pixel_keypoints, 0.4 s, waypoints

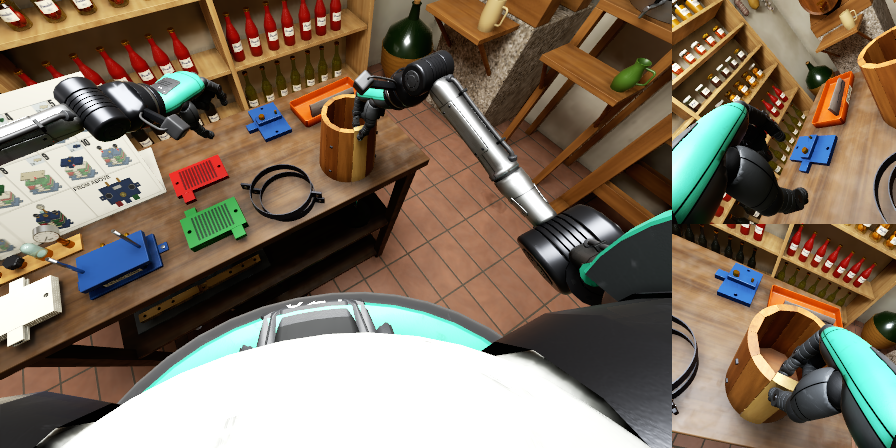R 54 -215 626, -21 54 81, -36 -82 45, 1, tips 16 36 124, 17 58 126, 6 45 63, -10 43 56, -22 42 51. L -249 -223 557, 13 12 98, -35 94 -6, 40, tips 15 -9 125, 15 -84 126, 6 -44 74, -10 -40 66, -21 -39 59. Base. Head -8 62. Camera 1459, 0 -47 -89

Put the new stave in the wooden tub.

R539292513523368514520362508t501515495i501485495m500500500r500500500l500500500 L338283500373360500386317501t500500500i500501500m500500500r500500500l500500500 B500500500
